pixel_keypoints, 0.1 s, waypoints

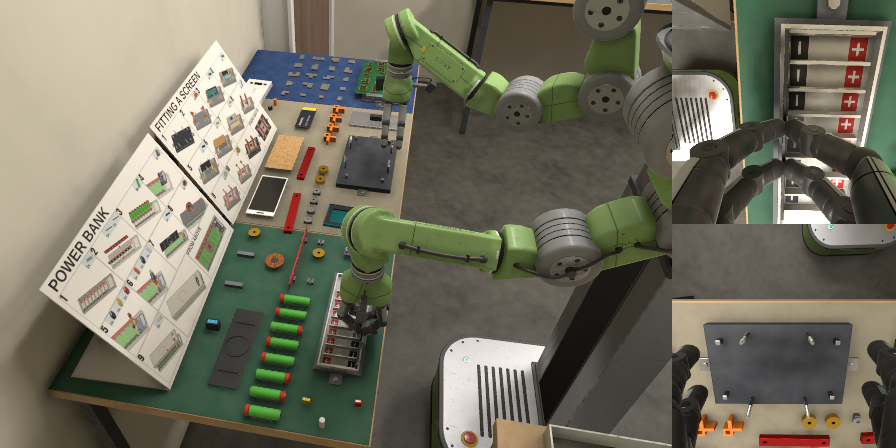R 147 -248 1357, -1 72 69, -15 69 -71, 126, tips 18 -74 147, 18 74 147, -18 74 147, -18 -74 147. L 54 192 1040, -1 72 70, -99 -12 12, 0, tips 19 7 146, 18 -6 146, -18 -6 146, -18 6 147. Base. Camera 899, 1 -72 -69

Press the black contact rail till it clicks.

R560291500 L529589505521646504531648504t500480489i500528483m500528483r500471482 B500500500
